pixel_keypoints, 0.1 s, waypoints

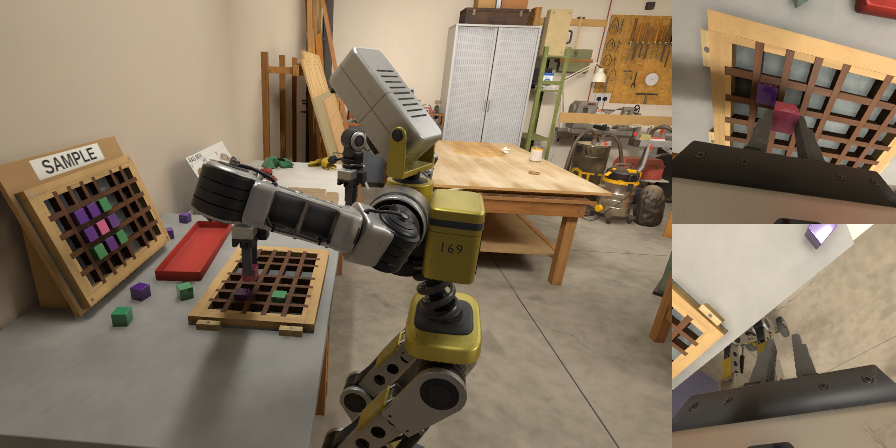R 48 -63 1343, -3 94 34, 48 -29 83, 23. L -205 102 995, -4 94 35, 8 -34 94, 31. Base. Camera 536, 3 -94 -35

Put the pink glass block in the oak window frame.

R515415499511472500517467500 L426499516429565501426571529 B500500500
